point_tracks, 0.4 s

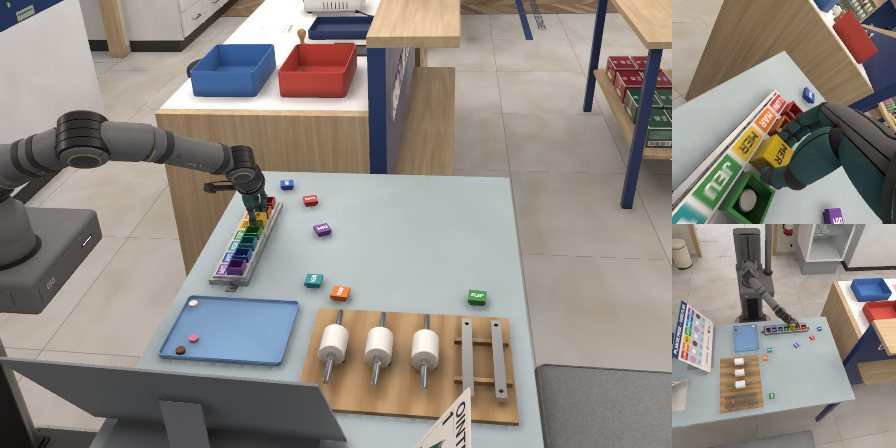R -184 -18 1606, 5 85 52, 15 -52 84, 35, tips 12 16 104, 17 64 105, 3 63 105. Base. Camera 1682, -5 -86 -51
0: (249.4, 168.8, 1.543)
1: (252.4, 221.5, 1.582)
2: (258.3, 209.2, 1.629)
3: (0.012, 0.016, 0.104)
4: (0.017, 0.064, 0.105)
5: (0.003, 0.063, 0.105)
base: (0.000, 0.000, 0.000)

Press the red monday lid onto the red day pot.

0: (245.4, 150.1, 1.544)
1: (244.7, 205.8, 1.573)
2: (257.5, 189.4, 1.639)
3: (0.013, 0.004, 0.104)
4: (0.018, 0.073, 0.105)
5: (0.004, 0.076, 0.105)
